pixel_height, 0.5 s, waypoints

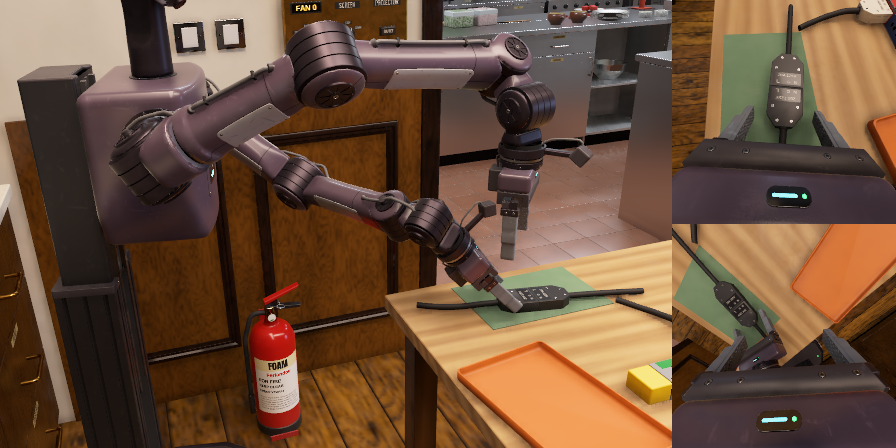R 268 438 953, 0 100 0, -40 0 -92, 110. L 284 593 1051, 69 72 8, 12 0 -99, 85. Camera 625, -1 39 92, 100 4 0

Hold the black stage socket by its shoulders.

R514236187 L508296021500500500500
